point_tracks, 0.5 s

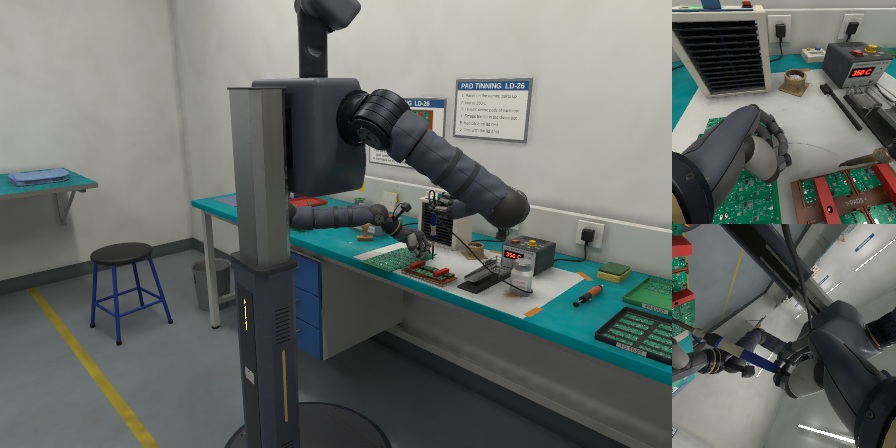R 293 -56 1430, -66 -22 72, -75 32 -58, 6, tips 15 34 124, 24 56 125, 7 55 125, -10 43 56, -22 42 51. L 302 113 1608, 45 88 -15, -66 21 -72, 0, tips 17 -42 107, 19 -51 108, 7 -45 62, -10 -43 56, -22 -42 51. Base. Camera 579, -1 -96 -28
0: (468.2, 212.4, 1.343)
1: (436.4, 202.9, 1.437)
2: (430.9, 205.5, 1.422)
3: (0.015, 0.034, 0.124)
4: (0.024, 0.056, 0.125)
5: (0.007, 0.055, 0.125)
6: (-0.010, 0.043, 0.056)
7: (-0.022, 0.042, 0.051)
10: (408.3, 225.3, 1.627)
11: (423.7, 257.6, 1.601)
12: (426.9, 256.1, 1.616)
13: (0.017, -0.042, 0.107)
14: (0.019, -0.051, 0.108)
15: (0.007, -0.045, 0.062)
16: (-0.010, -0.043, 0.056)
17: (-0.022, -0.042, 0.051)
base: (0.000, 0.000, 0.000)

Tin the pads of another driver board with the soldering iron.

0: (467.0, 219.2, 1.294)
1: (433.4, 209.2, 1.386)
2: (429.0, 211.3, 1.374)
3: (0.017, 0.048, 0.119)
4: (0.022, 0.049, 0.123)
5: (0.006, 0.049, 0.122)
7: (-0.021, 0.042, 0.051)
10: (408.3, 225.2, 1.626)
11: (423.8, 257.6, 1.601)
12: (426.9, 256.0, 1.615)
13: (0.018, -0.047, 0.103)
14: (0.020, -0.046, 0.105)
15: (0.007, -0.045, 0.063)
17: (-0.021, -0.041, 0.051)
